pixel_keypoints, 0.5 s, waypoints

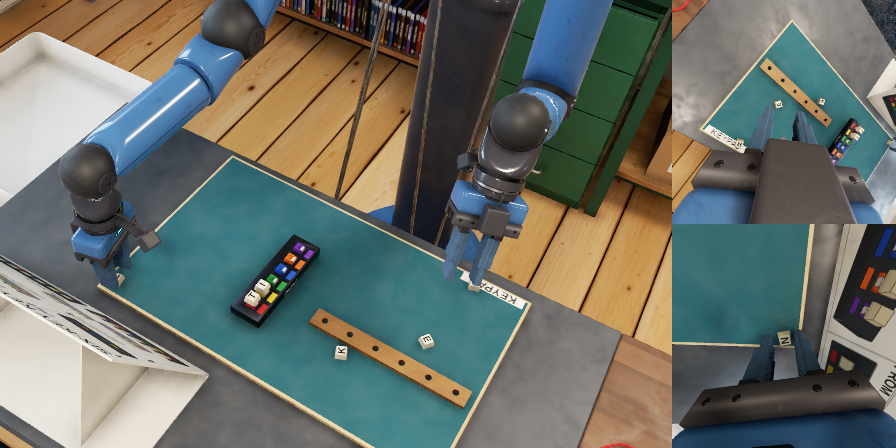R -347 74 1201, -6 65 76, -32 71 -63, 30. L 178 66 1071, -27 89 37, -96 -21 -19, 30. Base. Camera 1015, 6 -65 -76

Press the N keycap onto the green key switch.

R268504510288560509272594509 L654454500 B500500500
